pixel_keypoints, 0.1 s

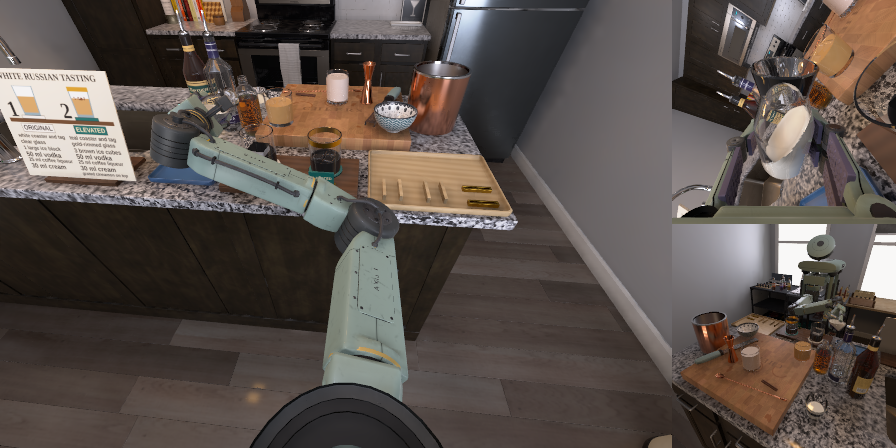R -300 -279 653, -12 -57 81, 48 68 55, 54. Base. Head 5 45. Camera 428, 0 -71 -71

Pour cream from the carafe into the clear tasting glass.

R366355511370311504386349503 B500500500
